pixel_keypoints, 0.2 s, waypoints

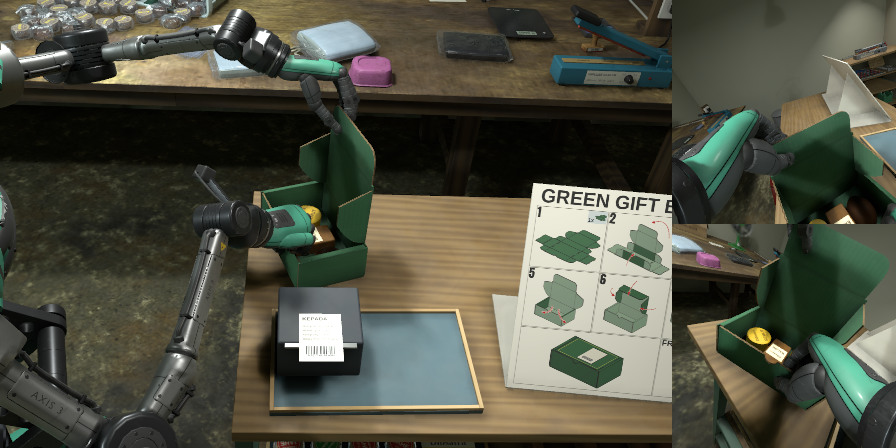R -83 37 1163, -3 51 86, 85 -44 29, 0, tips 16 38 123, 17 49 124, 7 45 63, -10 43 56, -22 42 50. L 10 -166 1144, 37 87 33, -92 39 2, 2, tips 15 -37 125, 21 -55 127, 4 -52 126, -13 -54 122, -27 -57 109. Base. Camera 1639, 6 -77 -64

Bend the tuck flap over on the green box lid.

R448482507446541506455534506t500530486i506473483m500500500r500500500l500500500 L474249500499354500508347500t502481491i499510495m500503497r500504500l500506500 B500500500
